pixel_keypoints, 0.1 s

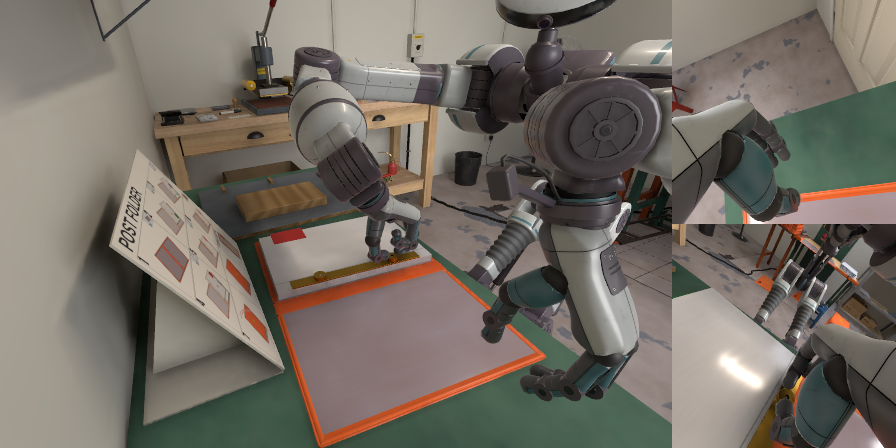R 121 71 737, 4 89 46, 87 -26 43, 7, tips 24 37 133, 27 75 136, 9 55 81. L 207 148 399, -28 67 69, -57 -69 44, 41, tips 22 -28 153, 30 -88 154, 6 -89 154. Base. Camera 434, -5 -89 -46

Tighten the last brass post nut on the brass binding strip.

R556473500550550507559550491t501508497i502488494m500501498 L762612499658660500700728499t500500500i500500500m500500500 B500500500
